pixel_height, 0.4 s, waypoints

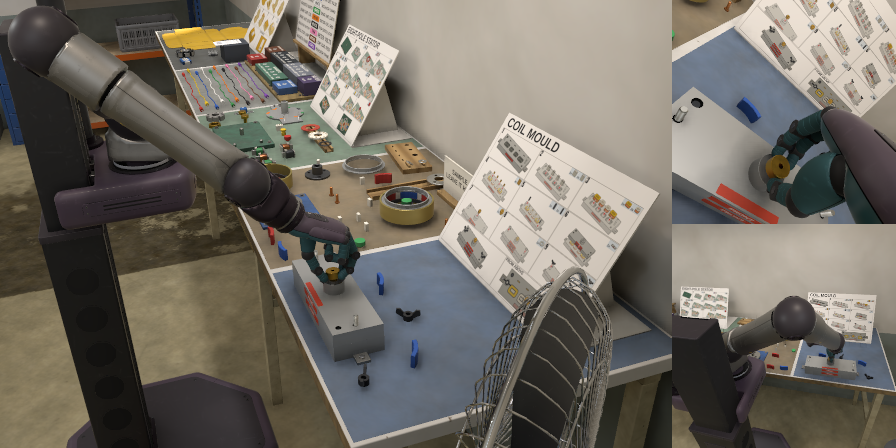R -31 616 999, 12 99 -5, 94 -10 32, 18, tips 15 31 124, 24 66 126, 5 61 124, -10 43 56, -22 42 51. Base. Camera 706, -2 46 89, 100 4 0

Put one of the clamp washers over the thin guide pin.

R331272091500500501517t500491500i500506500m501510501r500498504l500498505 B500500500
